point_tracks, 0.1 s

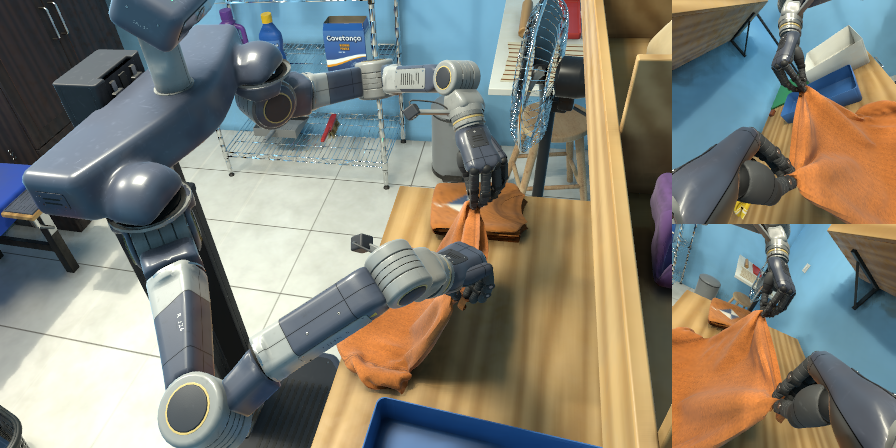R 198 108 906, 27 62 74, 66 -68 33, 0, tips 14 41 125, 22 52 126, 3 50 126, -12 47 122, -28 49 109. L 266 -45 1069, 16 86 49, -16 -46 87, 0, tips 16 -39 125, 22 -53 126, 7 -50 126, -13 -47 122, -28 -49 109. Base. Camera 922, -12 -75 -65
0: (448.8, 245.9, 0.817)
1: (454.1, 294.2, 0.902)
2: (461.4, 285.3, 0.909)
3: (0.014, 0.041, 0.125)
4: (0.022, 0.052, 0.126)
5: (0.003, 0.050, 0.126)
6: (-0.012, 0.047, 0.122)
7: (-0.028, 0.049, 0.109)
10: (472.1, 140.8, 1.011)
11: (472.6, 197.2, 1.078)
12: (476.6, 201.7, 1.061)
13: (0.016, -0.039, 0.125)
14: (0.022, -0.053, 0.126)
15: (0.007, -0.050, 0.126)
16: (-0.013, -0.047, 0.122)
17: (-0.028, -0.049, 0.109)
base: (0.000, 0.000, 0.000)

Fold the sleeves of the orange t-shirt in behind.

0: (450.2, 246.8, 0.818)
1: (455.3, 295.2, 0.903)
2: (462.6, 286.3, 0.909)
3: (0.021, 0.080, 0.102)
4: (0.018, 0.027, 0.114)
5: (0.005, 0.039, 0.119)
6: (-0.012, 0.048, 0.122)
10: (473.3, 141.6, 1.012)
11: (473.7, 197.9, 1.079)
12: (477.7, 202.3, 1.061)
13: (0.021, -0.079, 0.102)
14: (0.019, -0.029, 0.114)
15: (0.005, -0.039, 0.119)
17: (-0.027, -0.049, 0.109)
